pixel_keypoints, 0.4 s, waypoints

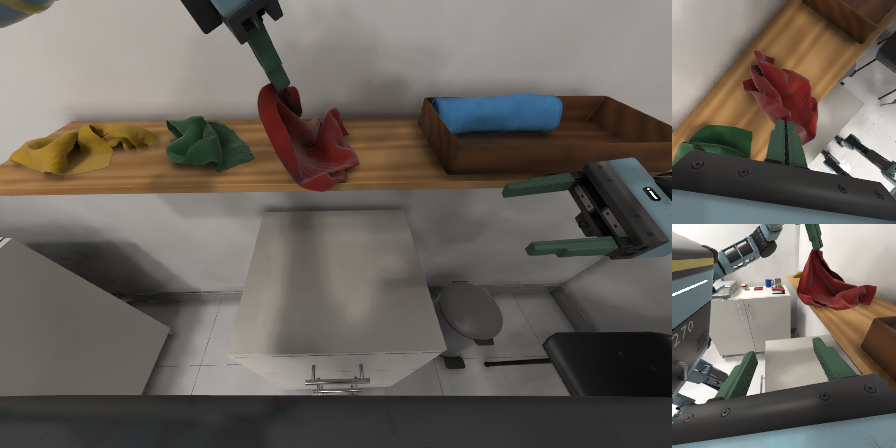R 246 -9 291, -96 11 25, 4 -86 51, 77. L -75 -190 291, 24 33 91, 51 76 -41, 2. Base. Head 0 49. Camera 1324, 0 -66 -75

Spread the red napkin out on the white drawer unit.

R737530688655581641635494637 L341142362440349386435330403 B500500500 E500499
